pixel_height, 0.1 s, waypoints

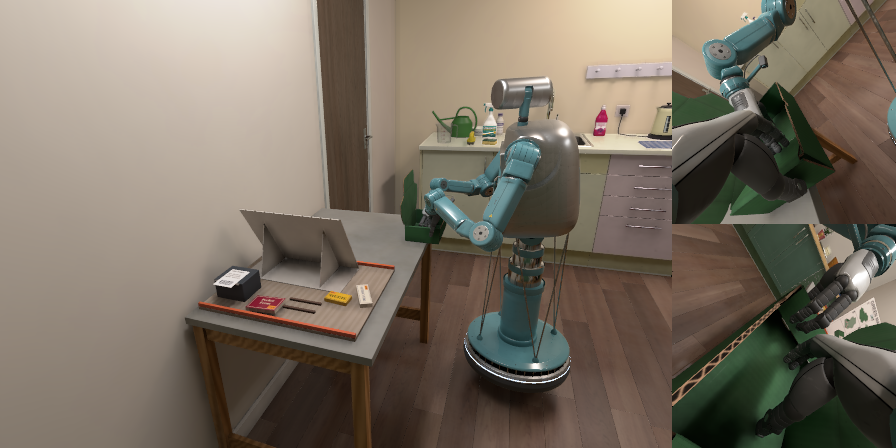R 377 756 1810, -29 95 12, -42 -2 -91, 88, tips 12 -4 125, 20 101 125, 4 98 126. L 388 716 1684, -12 99 9, -24 6 -97, 54, tips 15 -12 124, 21 -80 125, 4 -82 125. Base. Camera 771, -2 37 93, 100 6 0

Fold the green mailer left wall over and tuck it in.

R422229005499500499496t503502500i502497501m500500500 L430230051495500501499t500500500i499500501m500501500 B500500500
